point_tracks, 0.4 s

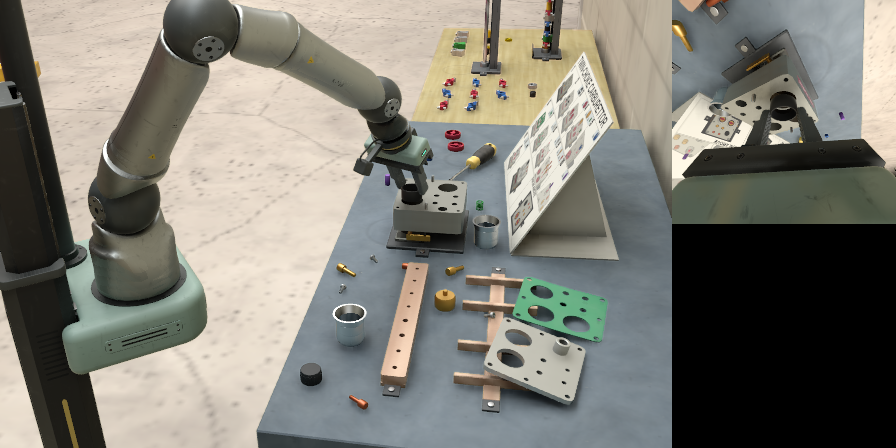R 141 -74 1486, 32 60 74, -80 -25 55, 38. Base. Camera 746, -4 -88 -47
0: (393.7, 140.2, 1.397)
1: (423.8, 186.8, 1.470)
2: (397.5, 179.9, 1.501)
base: (0.000, 0.000, 0.000)

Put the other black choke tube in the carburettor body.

0: (394.3, 144.1, 1.401)
1: (422.4, 189.8, 1.476)
2: (399.7, 183.8, 1.503)
